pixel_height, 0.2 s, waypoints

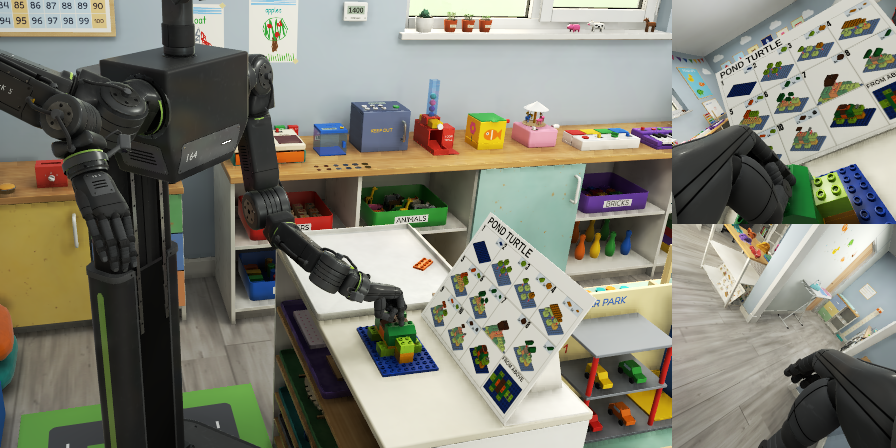R -305 489 992, 0 100 0, 63 0 -78, 81, tips 13 -10 103, 18 89 104, 3 90 105, -11 90 102, -24 88 86. L 179 830 1387, 42 90 -10, -81 32 -48, 0, tips 17 -38 67, 14 -42 105, 5 -37 63, -8 -34 55, -19 -33 50. Base. Camera 910, 2 40 92, 100 -5 0

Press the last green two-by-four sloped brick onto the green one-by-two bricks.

R115248421500500500500t500500500 L398325070500500501500t500500500i501504498m500500500r500500500l500500500
